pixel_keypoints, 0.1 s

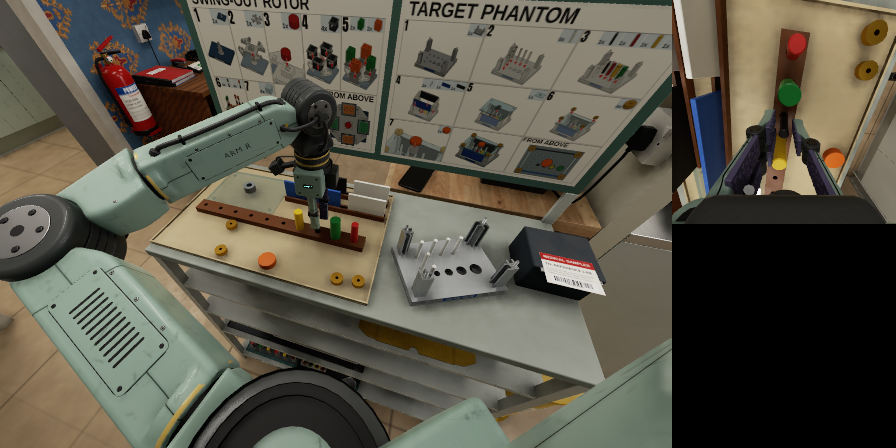R -43 -16 582, 0 68 73, -18 72 -67, 21. Base. Head -23 47. Camera 1346, 0 -68 -73

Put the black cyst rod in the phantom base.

R477422500481483488479492512 B500500500
